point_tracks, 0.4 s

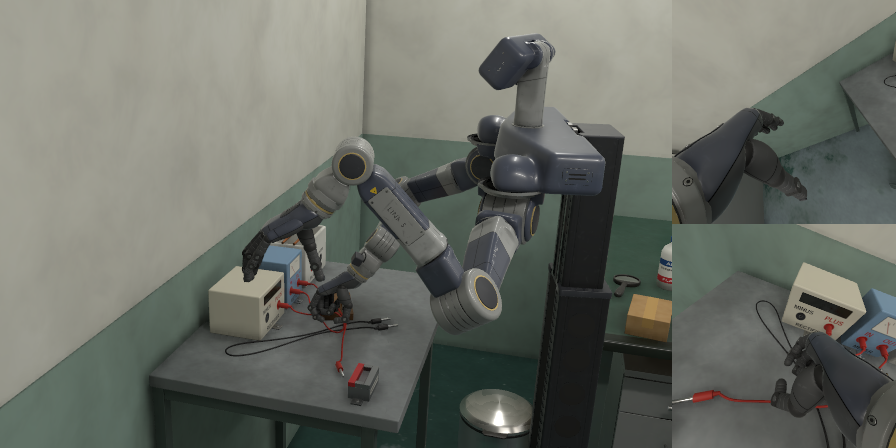R -17 246 1803, -9 100 -2, -94 -7 34, 12, tips 18 28 107, 17 66 108, 7 44 74, -10 40 66, -21 40 59. L -87 84 1264, -2 95 33, 99 5 -10, 96, tips 15 12 123, 21 -106 124, 4 -106 125, -13 -107 122, -28 -104 102. Base. Camera 874, 2 -95 -32
0: (332.3, 274.7, 1.806)
1: (334.2, 324.3, 1.798)
2: (321.9, 322.8, 1.809)
3: (0.018, 0.028, 0.107)
4: (0.017, 0.066, 0.108)
5: (0.007, 0.044, 0.074)
6: (-0.010, 0.040, 0.066)
7: (-0.021, 0.040, 0.059)
10: (284.1, 205.2, 1.225)
11: (318.0, 273.9, 1.258)
12: (251.4, 269.8, 1.270)
13: (0.015, 0.012, 0.123)
14: (0.021, -0.106, 0.124)
15: (0.004, -0.106, 0.125)
16: (-0.013, -0.107, 0.122)
17: (-0.028, -0.104, 0.102)
base: (0.000, 0.000, 0.000)

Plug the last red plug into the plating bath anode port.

0: (333.3, 286.4, 1.755)
1: (339.5, 337.0, 1.752)
2: (326.0, 336.8, 1.754)
10: (284.2, 205.3, 1.225)
11: (318.1, 274.0, 1.258)
12: (251.5, 269.9, 1.270)
